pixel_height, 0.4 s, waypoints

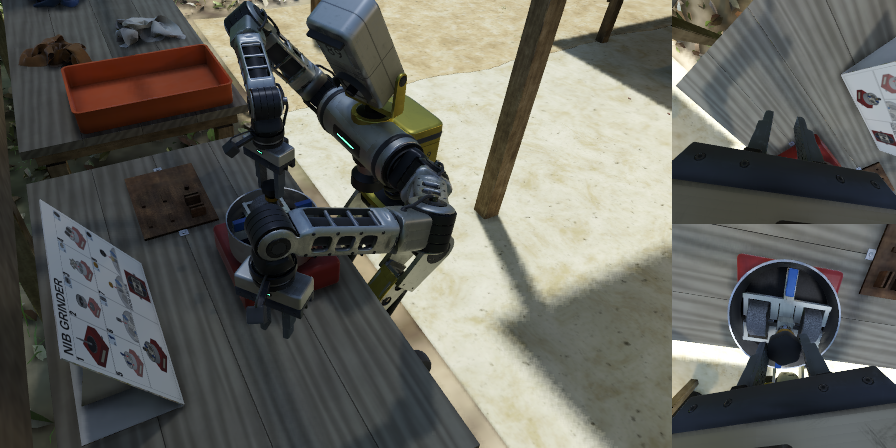R -119 740 920, 0 100 0, -75 1 66, 43. L -73 709 525, 0 100 0, -92 0 40, 30. Base. Camera 990, 2 68 74, 100 -3 0

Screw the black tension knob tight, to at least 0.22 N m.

R270186251501600500494 L276324281 B500500500
